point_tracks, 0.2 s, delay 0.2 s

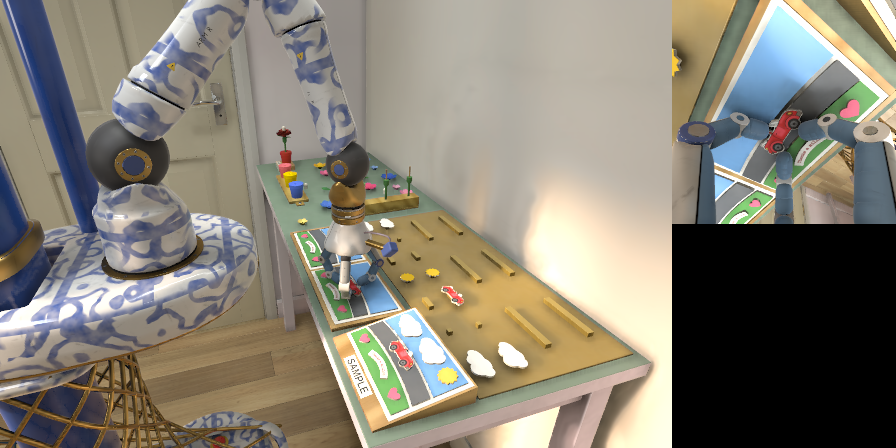R 25 124 797, 2 90 44, -93 18 -32, 34, tips 0 -26 133, 21 12 132, -20 12 132. Base. Camera 470, -3 -90 -44
0: (347.4, 231.9, 0.745)
1: (360.5, 283.4, 0.805)
2: (335.3, 289.6, 0.789)
3: (0.000, -0.026, 0.133)
4: (0.021, 0.012, 0.132)
5: (-0.020, 0.012, 0.132)
base: (0.000, 0.000, 0.000)

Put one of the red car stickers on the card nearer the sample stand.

0: (347.4, 232.8, 0.746)
1: (359.5, 284.4, 0.806)
2: (336.4, 290.1, 0.790)
3: (0.000, -0.022, 0.131)
4: (0.021, 0.010, 0.132)
5: (-0.019, 0.009, 0.130)
